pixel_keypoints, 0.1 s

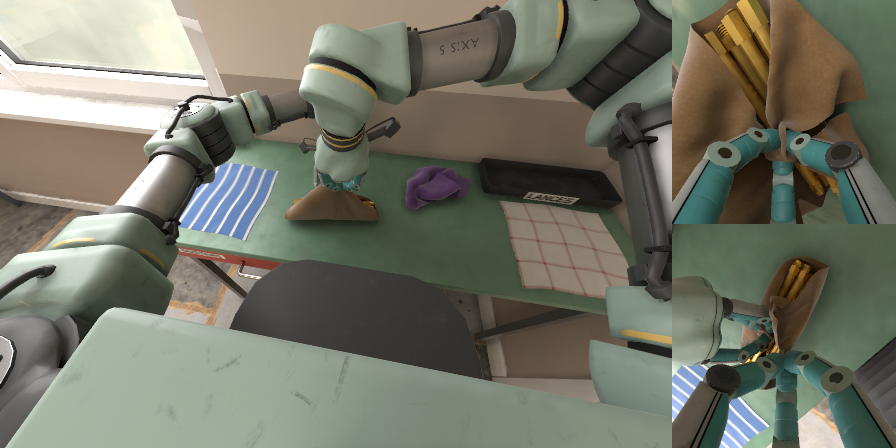R 12 -84 461, 2 28 96, -5 96 -28, 0, tips 0 -7 147, 7 3 149, -2 4 148. L -11 -71 588, -3 89 46, 5 -46 89, 0, tips 0 6 147, 7 -6 148, -7 -5 147. Base. Head 10 56. Camera 1247, 0 -56 -83

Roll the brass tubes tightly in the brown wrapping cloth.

R505384498505414514504461483t500532476i459478459m537477460 L496390509495456532494467462t500469476i463523463m535521466
